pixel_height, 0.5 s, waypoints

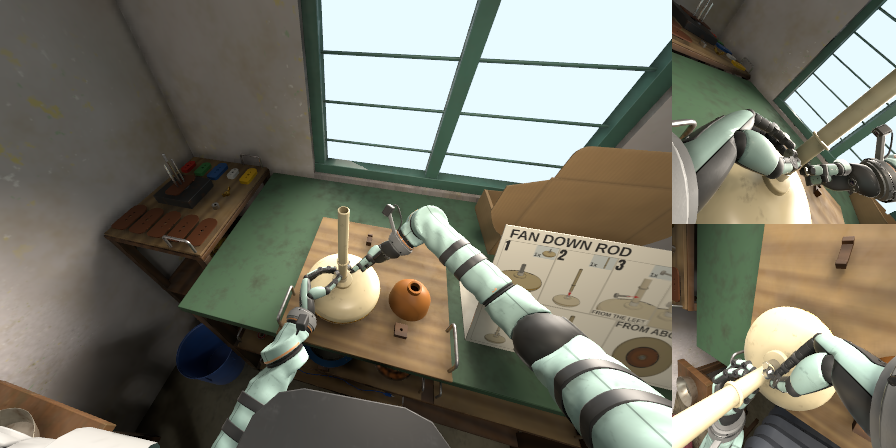R 41 523 324, -82 14 -55, -10 92 38, 0, tips 13 33 105, 14 46 106, 5 38 54. L -9 517 308, 85 0 53, 53 -9 -84, 11, tips 13 -26 105, 18 -49 105, 4 -50 105. Base. Camera 640, -1 74 68, 100 1 0

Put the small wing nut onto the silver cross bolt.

R354270119529512510515t500485500i499516499m500499503 L334273124500500500489t500491497i499506498m500504498 B500500500
